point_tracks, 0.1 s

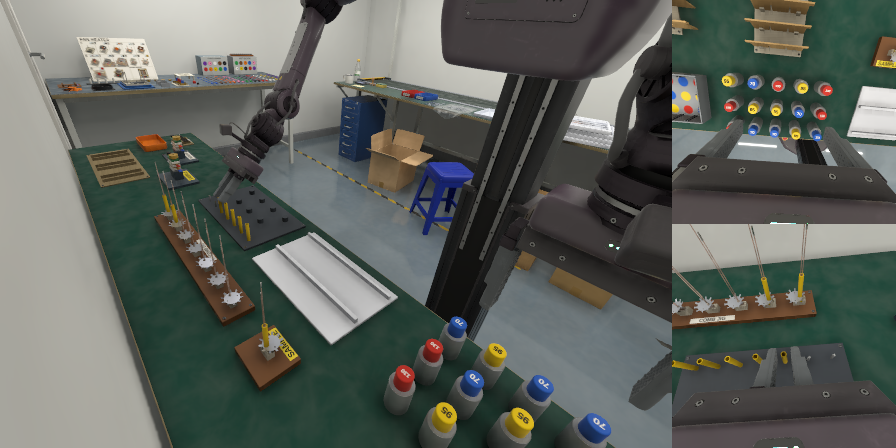R -295 -73 779, -57 82 0, -65 -45 62, 18. L 194 98 264, -6 84 55, -65 -45 61, 110. Base. Camera 430, 6 -84 -54
0: (247.0, 156.5, 0.779)
1: (223.5, 197.8, 0.767)
2: (217.3, 191.9, 0.791)
10: (642.4, 219.2, 0.199)
11: (486.3, 291.5, 0.304)
12: (654.6, 394.2, 0.224)
base: (0.000, 0.000, 0.000)

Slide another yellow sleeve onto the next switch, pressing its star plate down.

0: (246.4, 165.6, 0.790)
1: (223.2, 206.4, 0.778)
2: (217.1, 200.3, 0.802)
10: (642.5, 219.4, 0.199)
11: (486.3, 291.6, 0.304)
12: (654.5, 394.4, 0.224)
